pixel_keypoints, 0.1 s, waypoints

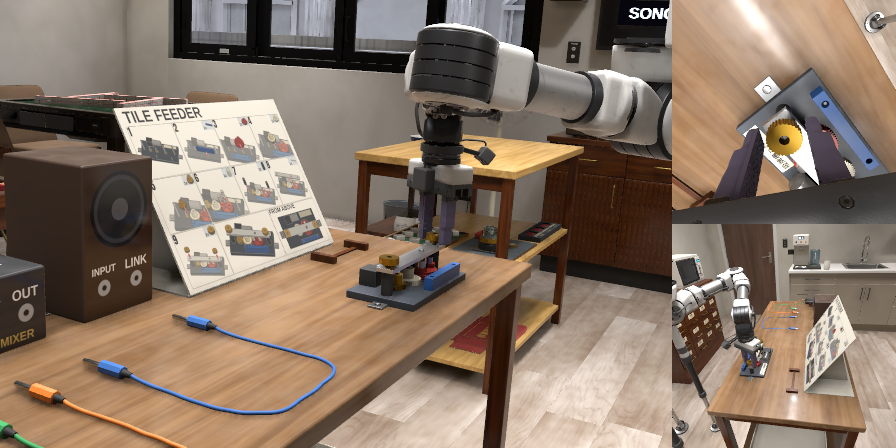R 166 17 1328, -5 98 21, 56 20 -80, 38. Base. Camera 373, 5 -97 -22

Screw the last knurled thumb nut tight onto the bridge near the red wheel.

R603407499581509491614516508 B500500500
